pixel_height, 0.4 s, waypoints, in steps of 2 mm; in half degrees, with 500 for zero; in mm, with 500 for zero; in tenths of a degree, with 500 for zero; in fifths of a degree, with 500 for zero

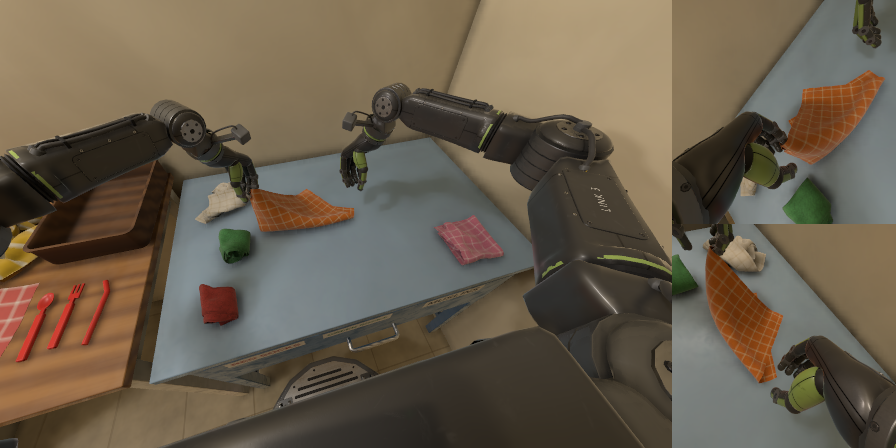R 51 438 478, 6 91 -40, -61 35 71, 28, tips 15 25 124, 21 68 125, 4 68 125, -13 68 122, -28 71 109. L -226 427 429, 9 95 -29, -17 -27 -95, 26, tips 15 -26 124, 21 -67 126, 4 -67 125, -12 -67 121, -28 -70 109. Base. Head -15 52. Camera 1374, 0 79 61, 100 0 0

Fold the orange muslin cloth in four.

R353183468501500500506t500497500i500504500m500503500r500504500l500504500 L248193474500500500490t500495500i500506500m500505500r500505500l500505500 B500500500 E500500
